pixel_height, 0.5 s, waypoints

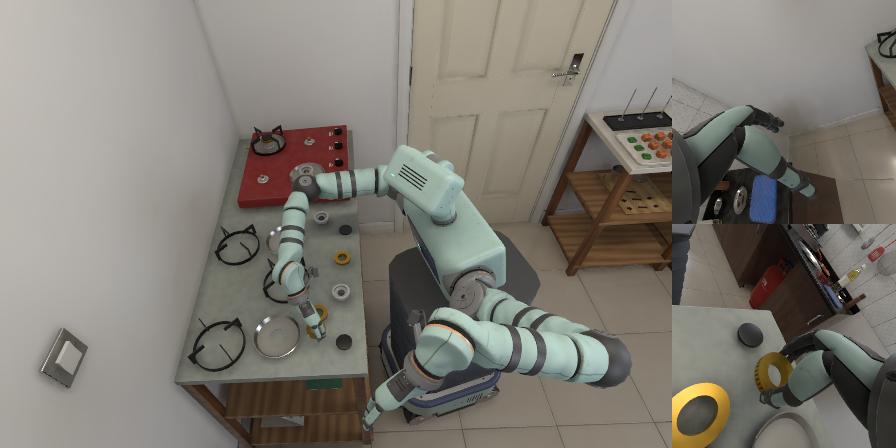R -160 1056 558, 0 100 0, 48 0 -88, 48, tips 12 8 104, 20 69 106, 6 68 105. L 27 734 230, 0 100 0, 86 0 51, 81, tips 13 10 103, 18 -89 104, 3 -90 105. Base. Camera 1118, -7 73 68, 100 9 0

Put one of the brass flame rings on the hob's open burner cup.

R309290101500511500485t502526495i499487499m499487497 L389405384 B500500500
